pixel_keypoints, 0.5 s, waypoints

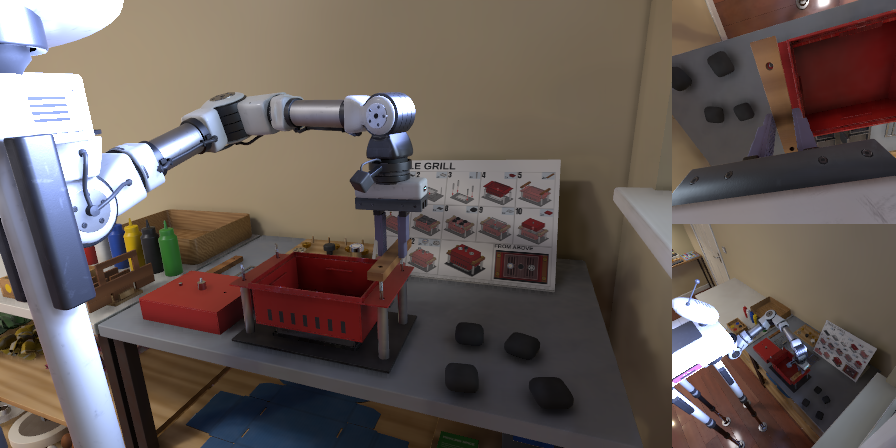R 97 43 717, 6 96 27, -91 -6 41, 25. Base. Camera 423, -6 -96 -28

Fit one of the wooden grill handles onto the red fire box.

R553460511561562518550560504 B500500500
